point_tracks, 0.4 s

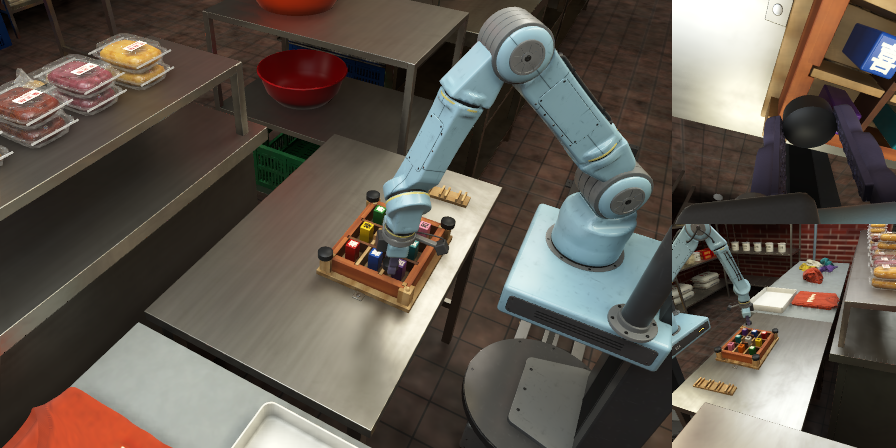R 120 93 1162, -8 75 66, -2 -66 75, 34. Camera 938, 3 -75 -66
0: (399.8, 224.8, 1.083)
1: (392.0, 275.6, 1.141)
2: (389.5, 257.3, 1.182)

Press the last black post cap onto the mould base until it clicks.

0: (419.6, 239.8, 1.063)
1: (410.5, 289.0, 1.125)
2: (407.9, 273.2, 1.159)
